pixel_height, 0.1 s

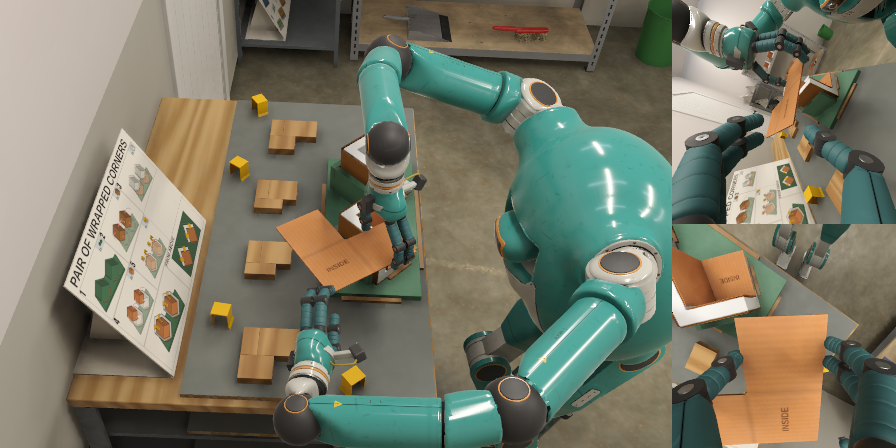R 125 993 932, 5 100 0, 56 -3 -83, 88, tips 0 -54 146, 12 51 147, -12 51 147. L 26 976 765, 18 15 97, 32 93 -20, 43, tips 0 31 146, 12 -30 147, -12 -30 147. Base. Camera 1228, 3 71 70, 100 -4 0

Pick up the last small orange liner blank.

R383242235499500500485t500512500i500492500m500490500 L327307252500501498501t500500500i500500500m500500500 B500500500
